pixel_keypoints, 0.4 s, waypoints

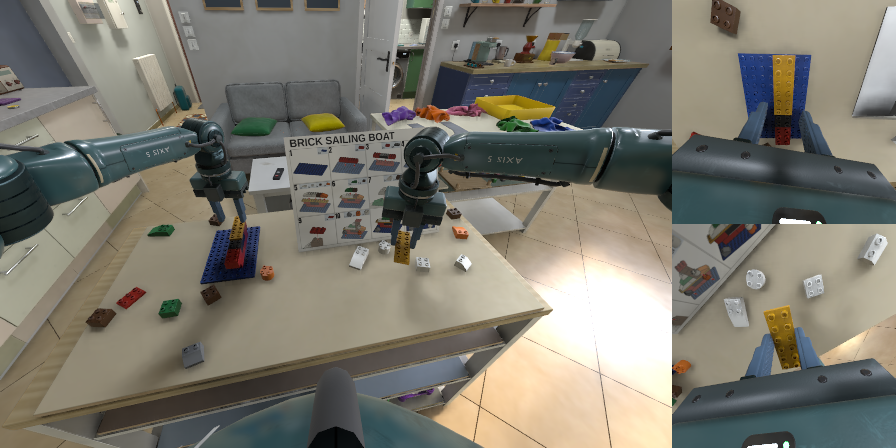R 149 36 534, -1 76 65, 97 16 -18, 30. L -268 -19 623, 0 77 64, 100 3 -4, 45. Base. Head 0 40. Camera 503, 0 -76 -64

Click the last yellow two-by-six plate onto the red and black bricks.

R578455500562522495571524505 L371404389399480387378470420 B500500500 E500500
